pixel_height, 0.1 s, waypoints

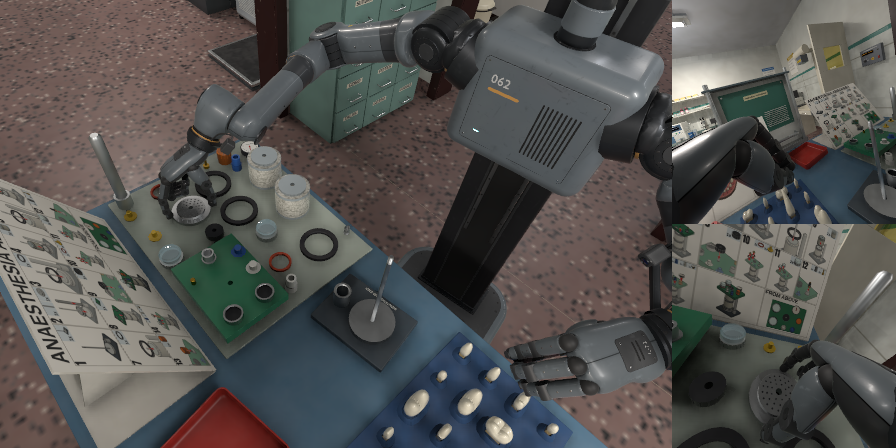R -263 702 606, 10 97 -23, -94 2 -34, 50, tips 17 0 124, 27 89 125, 6 44 70, -13 41 62. L 261 487 202, -55 82 15, 77 44 46, 0, tips 16 -38 124, 24 -49 124, 6 -50 124, -13 -51 121. Base. Camera 723, 6 77 63, 100 -7 0

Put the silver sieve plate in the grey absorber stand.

R187202029500500500485t500510501i499493500m500500495r500501496 L519357236500500500500t501497499i500499500m500500499r499499500 B500500500
